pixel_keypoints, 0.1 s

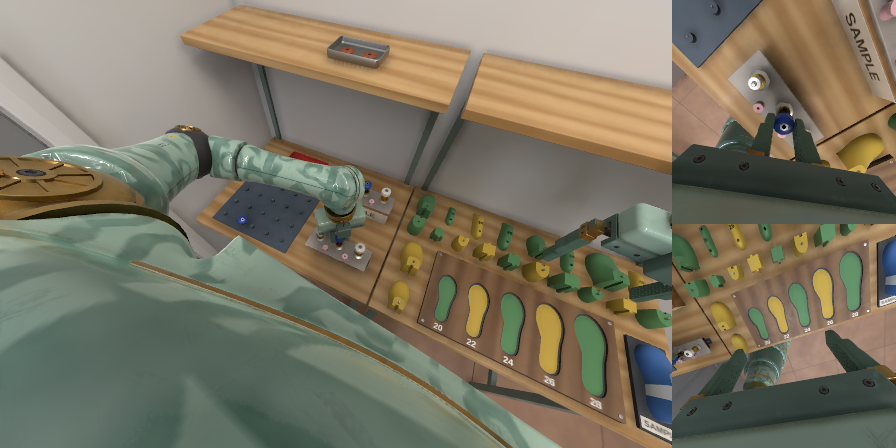R 402 75 348, 0 51 86, 84 46 -27, 110. L 9 34 609, 0 51 86, 97 -20 12, 26. Base. Head 32 59. Camera 630, 0 -51 -86

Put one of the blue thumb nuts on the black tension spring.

R859518500 L503482508508517505496520507 B500500500
